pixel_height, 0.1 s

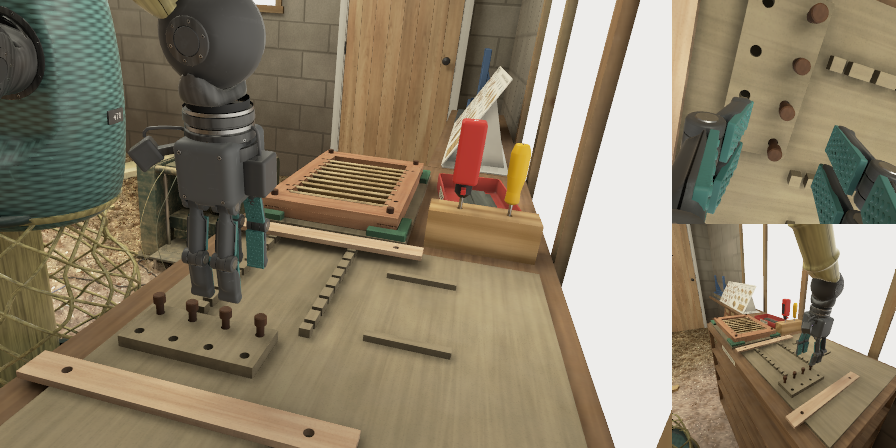R -95 238 464, 3 99 12, 26 -13 96, 55. Base. Camera 344, 3 36 93, 100 -7 0

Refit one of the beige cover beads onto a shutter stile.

R201301097491500503500 B500500500
